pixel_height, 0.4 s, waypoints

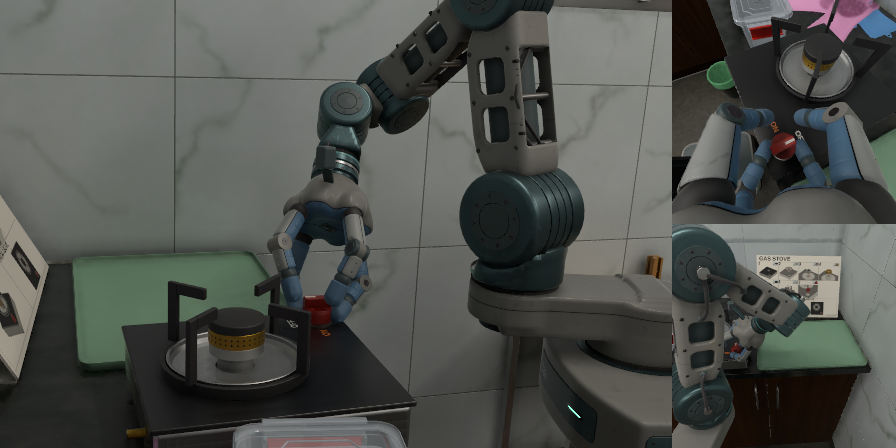R -6 347 967, -10 72 -69, -63 49 60, 44, tips 0 -31 157, 32 0 157, 0 32 158, -33 0 158. Base. Camera 453, 1 26 97, 100 -5 0

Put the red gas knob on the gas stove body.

R314311089500500500484t500500500i500500501m500476490r527500489 B500500500
